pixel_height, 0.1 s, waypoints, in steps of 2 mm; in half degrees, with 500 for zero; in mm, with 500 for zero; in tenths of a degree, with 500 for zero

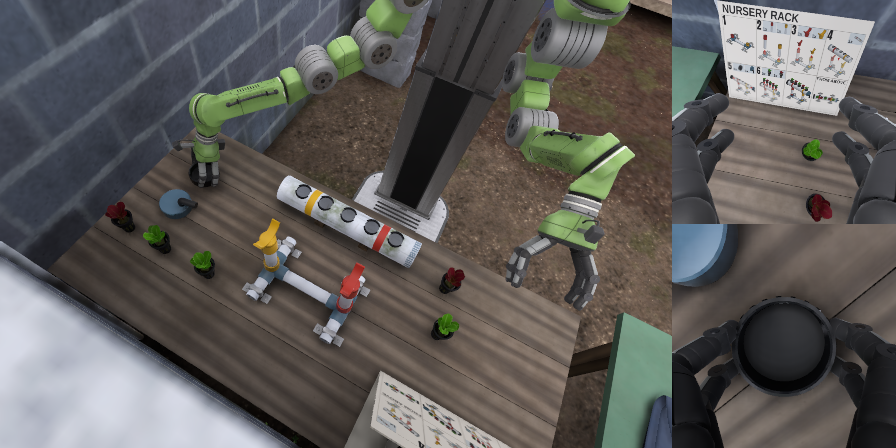R -333 1005 730, -24 97 -10, -38 0 93, 74, tips 19 -45 146, 18 45 146, -18 46 146, -18 -46 146. L 446 657 247, -26 62 -74, -94 0 33, 97, tips 18 56 147, 18 -57 147, -18 -57 147, -18 57 147. Base. Camera 1825, 7 87 49, 100 -8 0

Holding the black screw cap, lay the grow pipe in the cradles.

R206166430501499500484t500525496i501461491m501461491r501540491 L520281574504520507501t500500500i500500500m500500500r500500500 B500500500
